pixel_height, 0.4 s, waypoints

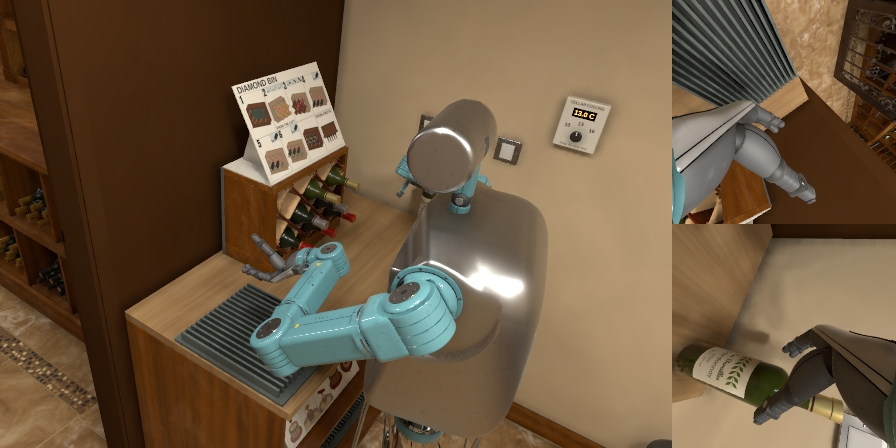R 407 852 1710, 73 62 27, -35 0 94, 95, tips 15 -9 124, 21 100 126, 4 102 125. L -139 762 1062, -89 -24 38, 20 -97 -14, 96, tips 15 11 123, 21 -104 125, 4 -105 126. Base. Camera 1053, 5 52 85, 100 -10 0

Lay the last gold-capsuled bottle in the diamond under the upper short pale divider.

R433194155500500500501t500500501i500502499m500500500 L251254291t500499500i500499500 B500500500
